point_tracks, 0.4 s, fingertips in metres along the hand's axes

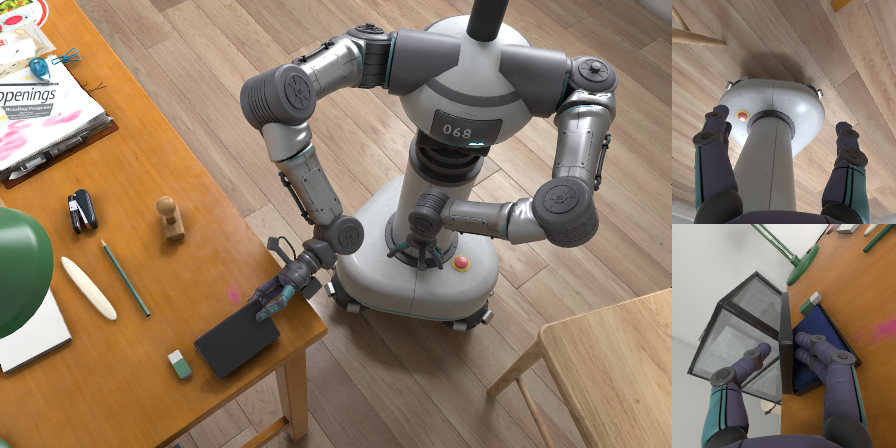R -113 128 871, -68 66 -31, -47 -8 88, 19, tips 0 -17 96, 8 14 97, -8 14 97. L 157 67 1174, -3 52 86, -98 -16 6, 83, tips 0 50 96, 8 -49 97, -8 -49 97. Camera 1577, 3 -52 -86
0: (314.4, 255.2, 0.908)
1: (262.1, 314.0, 0.853)
2: (252.3, 308.3, 0.888)
3 thumb: (0.000, -0.017, 0.096)
4 index: (0.008, 0.014, 0.097)
5 middle: (-0.008, 0.014, 0.097)
10: (424.6, 226.1, 1.071)
11: (388.9, 253.0, 1.177)
12: (441.1, 261.8, 1.171)
13 thumb: (0.000, 0.050, 0.096)
14 index: (0.008, -0.049, 0.097)
15 middle: (-0.008, -0.049, 0.097)

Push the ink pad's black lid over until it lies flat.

0: (312.1, 252.0, 0.906)
1: (261.3, 313.0, 0.853)
2: (250.2, 305.8, 0.889)
4 index: (0.008, 0.017, 0.097)
5 middle: (-0.008, 0.016, 0.097)
